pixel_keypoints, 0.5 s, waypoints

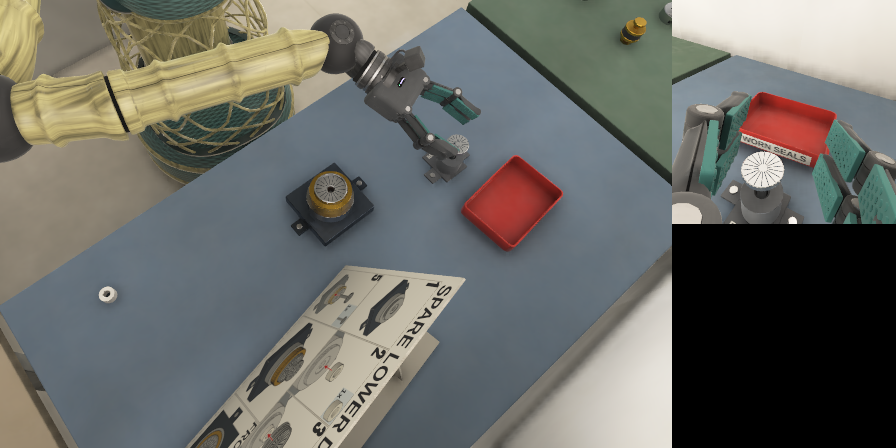R 189 -148 781, 82 54 16, -52 84 -18, 62. Camera 776, 4 -39 -92

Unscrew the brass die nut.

R540293435611344455568402505
